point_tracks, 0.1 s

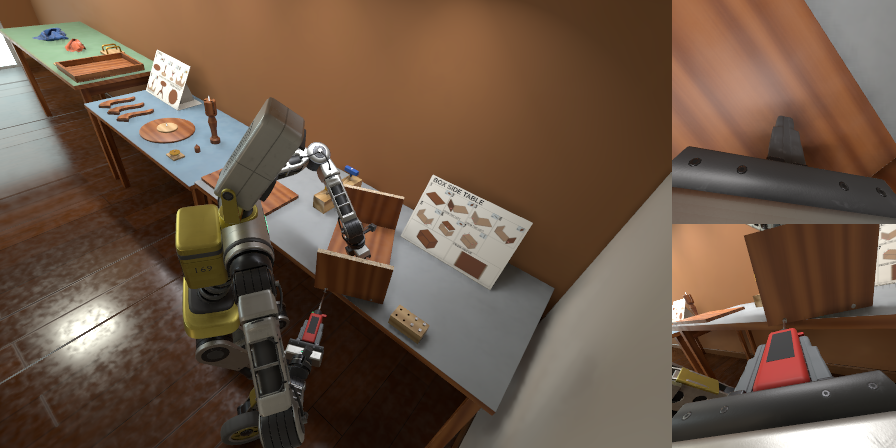R -75 341 1154, 23 -64 73, 97 20 -13, 42. L 100 145 1372, 19 62 76, 46 63 -63, 0. Base. Camera 1780, 9 -74 -66
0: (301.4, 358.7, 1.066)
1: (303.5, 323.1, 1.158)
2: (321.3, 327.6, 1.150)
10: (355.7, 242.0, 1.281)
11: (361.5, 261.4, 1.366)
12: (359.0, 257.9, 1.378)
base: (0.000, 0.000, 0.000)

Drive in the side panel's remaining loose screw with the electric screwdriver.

0: (302.9, 356.3, 1.072)
1: (306.3, 321.3, 1.163)
2: (321.2, 325.3, 1.157)
10: (354.6, 246.1, 1.294)
11: (359.7, 265.7, 1.377)
12: (357.2, 262.2, 1.390)
